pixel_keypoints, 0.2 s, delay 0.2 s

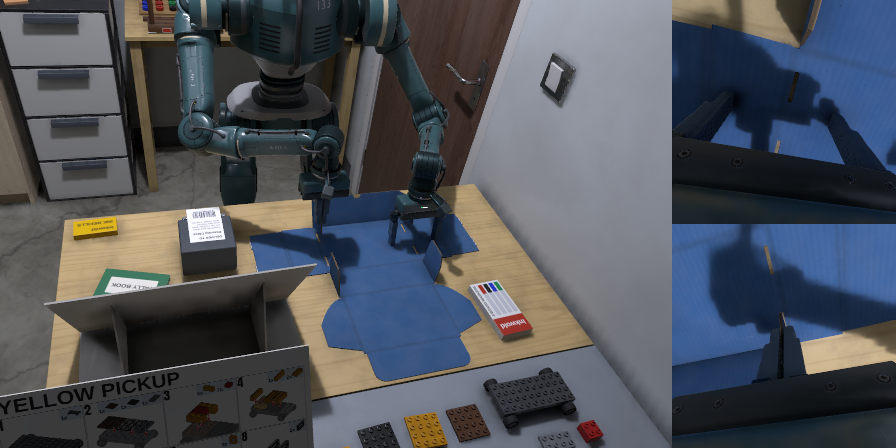R -37 -14 1311, -11 79 60, -95 10 -30, 3. L 198 36 1381, -8 83 55, -95 11 -29, 109. Base. Camera 926, 12 -74 -66

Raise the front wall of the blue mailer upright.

R491461493491514502480516500 L579464520550532512598522511 B500500500
